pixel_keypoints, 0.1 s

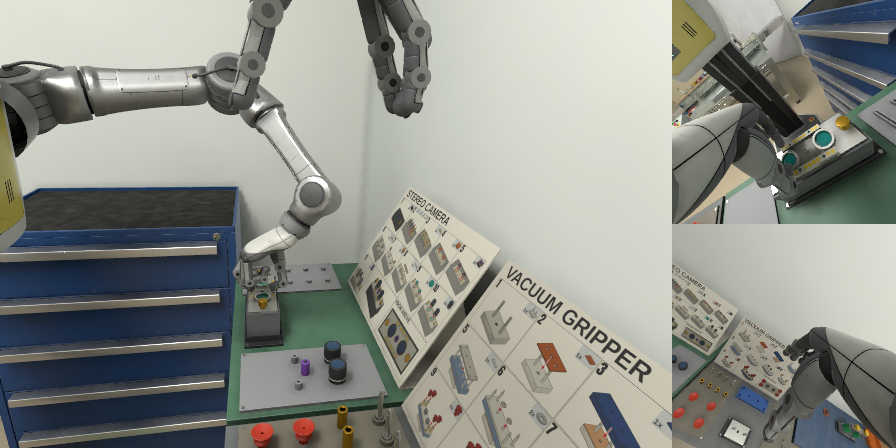R -10 -100 325, -4 95 32, 98 -2 19, 104, tips 9 -10 133, 25 112 135, 7 113 135, -11 113 131. L -154 137 880, -4 95 32, 98 -2 20, 15, tips 16 -29 123, 18 -73 123, 7 -47 80, -11 -44 71. Base. Camera 509, 4 -95 -32

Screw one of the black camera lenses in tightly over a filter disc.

R491092499 L425509496435588497415591496t500500500i500500500m500500500r500500500 B500500500
